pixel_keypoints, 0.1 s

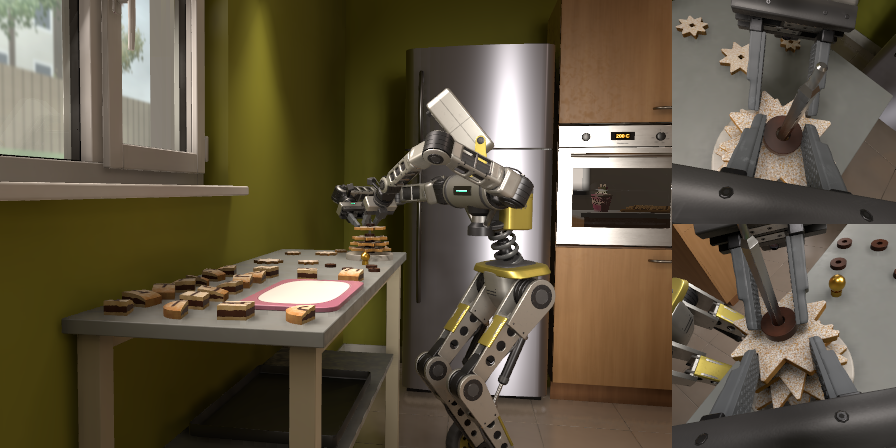R 104 4 2403, 41 57 -71, -87 3 -49, 49. L 123 -6 2366, -29 60 74, 93 -1 38, 35. Base. Camera 1072, 1 -100 -5

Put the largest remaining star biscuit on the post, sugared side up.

R513478500536506501518507499 L544471500541502501525502499
